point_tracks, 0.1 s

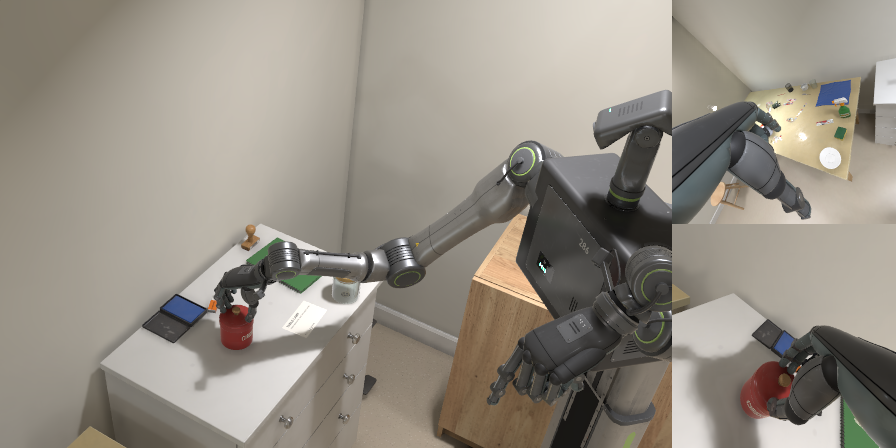R -258 227 2018, -11 78 62, -90 -35 27, 52, tips 18 19 148, 25 91 149, 5 87 147, -15 92 145, -33 94 130. L 295 245 1148, -7 79 61, 96 -10 25, 83, tips 18 13 147, 18 -124 147, 7 -52 88, -12 -47 79, -25 -47 71. Camera 1521, 7 -79 -60
0: (236.9, 276.6, 1.944)
1: (247.3, 315.8, 2.008)
2: (223.4, 305.4, 2.028)
3: (0.018, 0.019, 0.148)
4: (0.025, 0.091, 0.149)
5: (0.005, 0.087, 0.147)
6: (-0.015, 0.092, 0.145)
7: (-0.033, 0.094, 0.130)
10: (555.0, 331.3, 1.075)
11: (566.3, 383.6, 1.161)
12: (503.4, 394.4, 1.135)
13: (0.018, 0.013, 0.147)
14: (0.018, -0.124, 0.147)
15: (0.007, -0.052, 0.088)
16: (-0.012, -0.047, 0.079)
17: (-0.025, -0.047, 0.071)

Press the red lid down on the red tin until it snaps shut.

0: (236.8, 282.7, 1.958)
1: (250.0, 322.3, 2.018)
2: (224.6, 312.2, 2.042)
3: (0.018, 0.020, 0.148)
5: (0.006, 0.098, 0.154)
6: (-0.015, 0.091, 0.145)
10: (552.4, 330.9, 1.075)
11: (564.1, 383.3, 1.161)
12: (501.1, 394.1, 1.135)
14: (0.019, -0.124, 0.147)
15: (0.007, -0.052, 0.089)
16: (-0.012, -0.048, 0.079)
